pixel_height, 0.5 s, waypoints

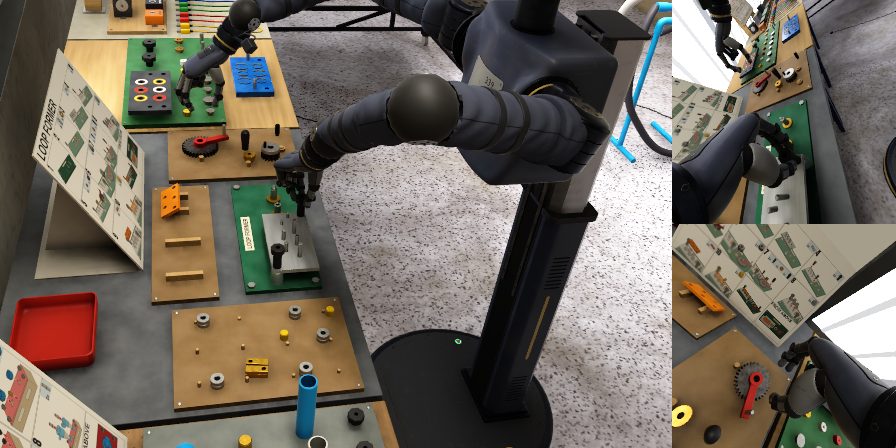R -246 778 1456, 0 100 0, -93 0 -36, 42, tips 15 18 124, 24 75 125, 6 75 125, -10 40 66, -21 39 60. L -4 809 1152, 1 100 0, 55 -1 -83, 17, tips 17 -30 124, 23 -62 125, 6 -63 126, -10 -41 56, -22 -41 51. Base. Camera 890, 5 60 80, 100 -8 0

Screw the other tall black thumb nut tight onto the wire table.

R202102112500500500499i500500500m500500500r500500499l500500500 L300196080500548501484t499475491i499511496m500512495r500499500l501501501 B500500500
